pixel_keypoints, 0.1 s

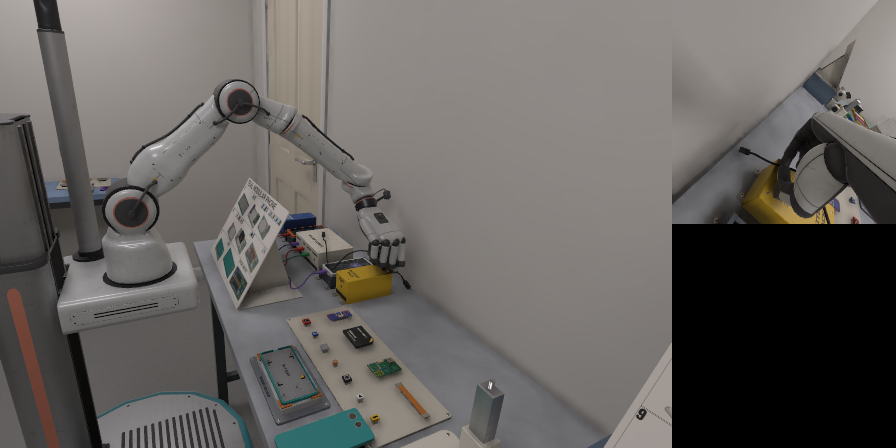R 145 143 1166, -3 96 28, 56 25 -79, 0, tips 25 58 154, 27 74 157, 9 61 96, -14 57 86, -30 57 77. Base. Camera 590, 4 -94 -33

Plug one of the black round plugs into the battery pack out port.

R551513500545568503551573497t501507497i501493496m500500496r500501496l500501497 B500500500
